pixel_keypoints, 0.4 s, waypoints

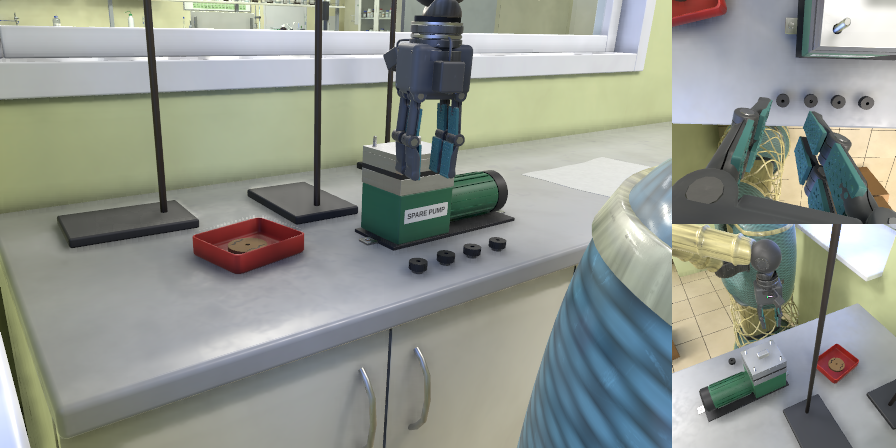R 117 -82 754, -3 94 33, 95 -8 32, 38. Camera 320, 2 -95 -32

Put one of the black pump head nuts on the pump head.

R591383540569517531598507544
